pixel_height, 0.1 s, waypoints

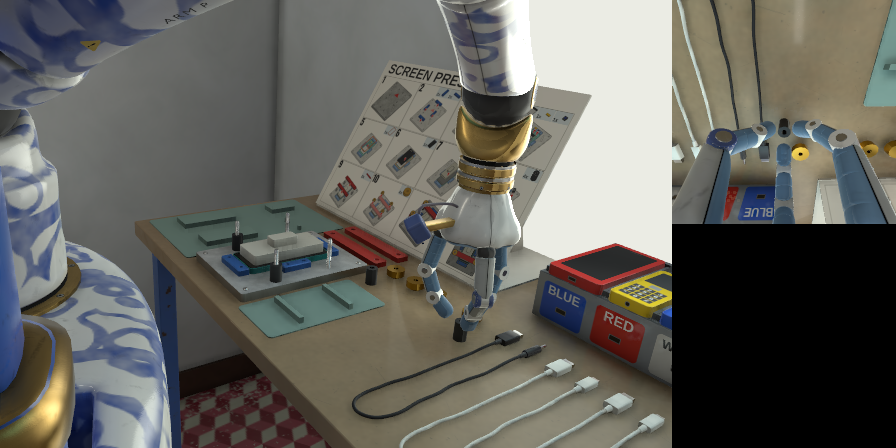R 167 322 608, -1 100 0, -7 0 100, 23, tips 0 -19 146, 17 10 147, -17 10 147. Base. Camera 359, 2 35 94, 100 -6 0

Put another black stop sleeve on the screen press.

R462319023t500500500i499500500m500500500 B499501500
